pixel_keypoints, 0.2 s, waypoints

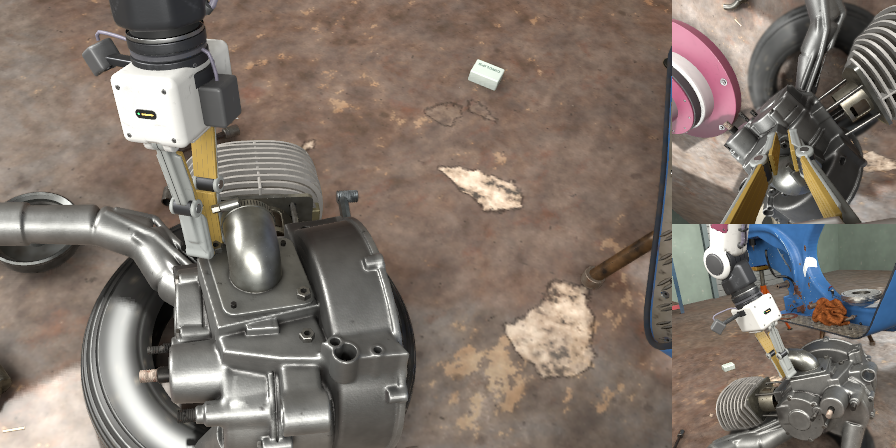R -127 9 670, 5 82 56, 33 -55 77, 15. Camera 871, 10 -60 -79

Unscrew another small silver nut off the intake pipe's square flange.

R354341509362519510379500497
